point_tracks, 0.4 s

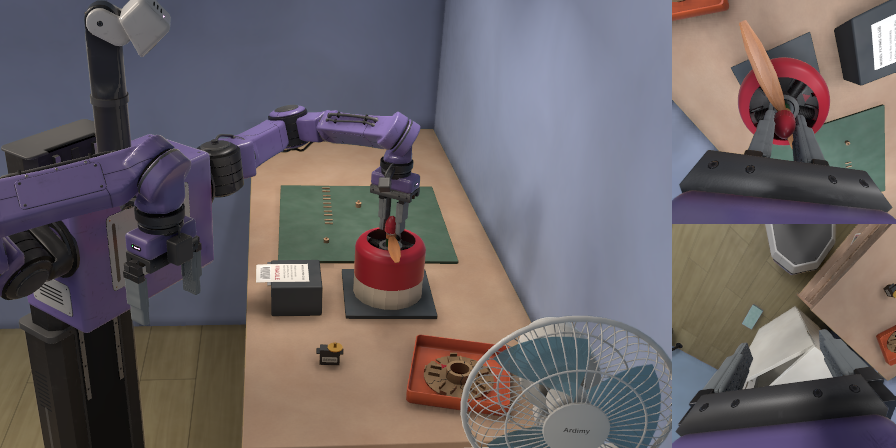R -250 111 1229, -3 89 45, 57 -36 74, 94. L 123 1 1812, -3 89 46, -87 -25 43, 28. Base. Camera 1803, 3 -89 -45
0: (160.1, 226.0, 1.175)
1: (136.7, 315.2, 1.187)
2: (192.6, 282.3, 1.271)
10: (395.0, 173.0, 1.757)
11: (381.5, 220.7, 1.822)
12: (401.3, 226.3, 1.802)
base: (0.000, 0.000, 0.000)

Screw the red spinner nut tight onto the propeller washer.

0: (160.5, 226.1, 1.174)
1: (137.1, 315.3, 1.187)
2: (193.0, 282.5, 1.271)
10: (394.9, 173.1, 1.757)
11: (386.7, 219.5, 1.829)
12: (396.1, 227.8, 1.795)
